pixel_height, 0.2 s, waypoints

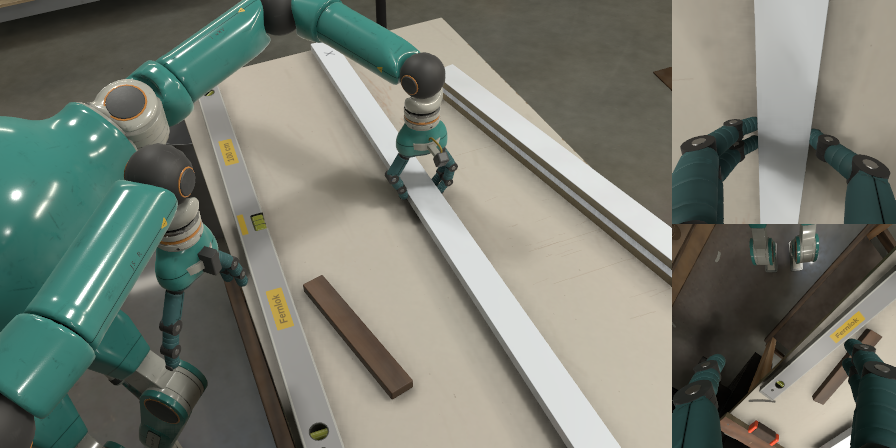R -226 712 581, 0 100 0, 43 0 90, 126, tips 0 -75 146, 12 74 147, -12 74 147. L 87 858 970, -1 100 0, -95 -1 -32, 49, tips 0 33 145, 12 -33 147, -12 -33 147. Camera 886, -5 69 72, 100 8 0

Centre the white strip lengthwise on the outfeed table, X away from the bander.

R203314174 L420189021500500500485t500474492i500520495m500520495
